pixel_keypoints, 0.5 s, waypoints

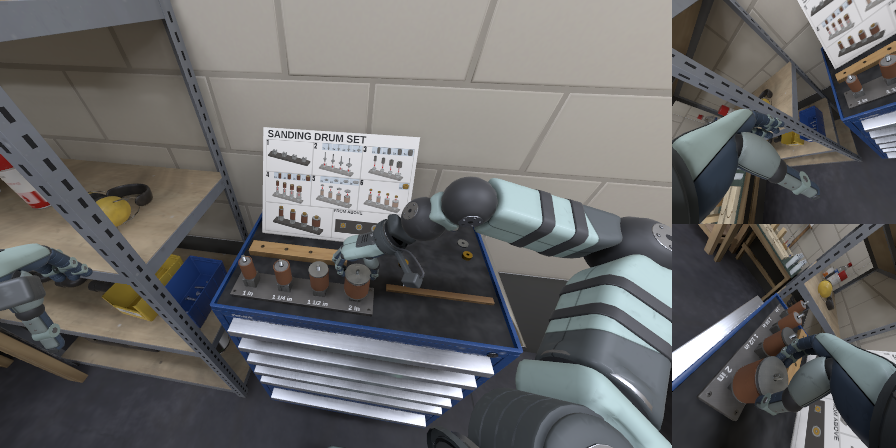R 40 103 539, -1 68 73, -97 -19 16, 49, tips 12 2 104, 20 63 105, 5 64 105, -8 35 47. L -318 94 302, 0 72 69, 39 64 -67, 81, tips 13 10 103, 18 -89 104, 3 -89 105, -11 -90 102. Base. Camera 548, 0 -73 -68

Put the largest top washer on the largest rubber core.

R522517501535577500501565501t500499500i500501501m500501501r500500500 L138512499 B500500500
